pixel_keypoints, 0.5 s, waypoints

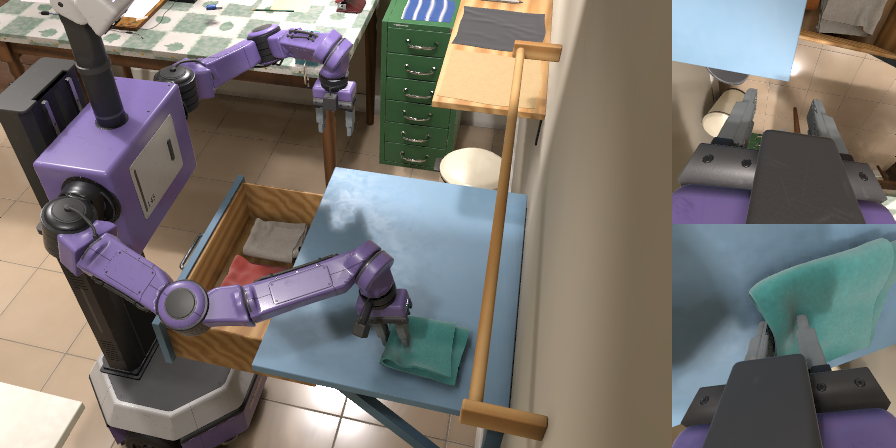R 120 228 1290, 29 73 61, 92 -5 -39, 31. L 0 -238 1588, 3 72 70, -96 -16 21, 61. Base. Camera 1865, -3 -72 -70

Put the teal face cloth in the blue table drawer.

R537612507553672500572668500 L497293500483352500515359500 B499500500
